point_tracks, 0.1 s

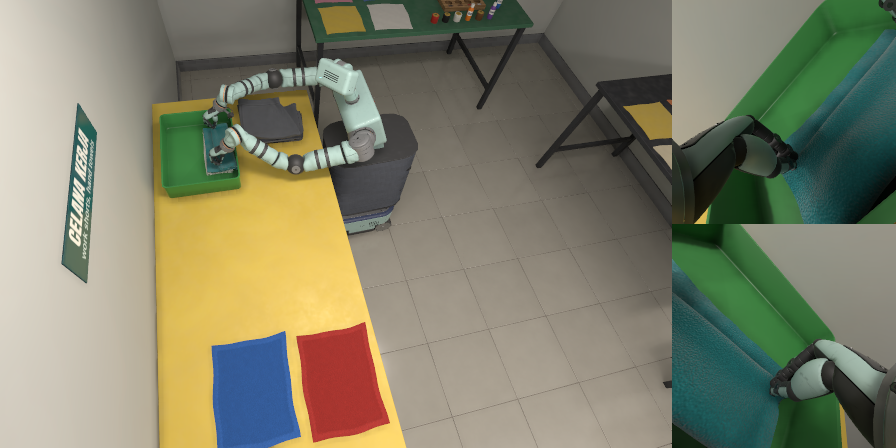R -590 -466 1898, -9 49 86, -97 15 -18, 0, tips 12 33 105, 17 38 104, 3 45 107. L -531 -283 1803, -9 49 87, 97 -14 18, 0, tips 11 -36 104, 19 -42 105, 3 -42 106. Base. Camera 1532, 9 -49 -87
0: (206.9, 106.9, 1.795)
1: (213.8, 125.4, 1.900)
2: (209.5, 125.9, 1.896)
3: (0.012, 0.033, 0.105)
4: (0.017, 0.038, 0.104)
5: (0.003, 0.045, 0.107)
10: (213.3, 143.1, 1.699)
11: (220.3, 160.4, 1.805)
12: (215.8, 160.9, 1.801)
13: (0.011, -0.036, 0.104)
14: (0.019, -0.042, 0.105)
15: (0.003, -0.042, 0.106)
base: (0.000, 0.000, 0.000)

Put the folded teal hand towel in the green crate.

3: (0.014, 0.051, 0.099)
4: (0.016, 0.032, 0.101)
5: (0.004, 0.038, 0.103)
10: (213.1, 143.1, 1.699)
11: (220.2, 160.4, 1.804)
12: (215.7, 160.9, 1.801)
13: (0.012, -0.038, 0.104)
14: (0.019, -0.041, 0.106)
15: (0.003, -0.040, 0.104)
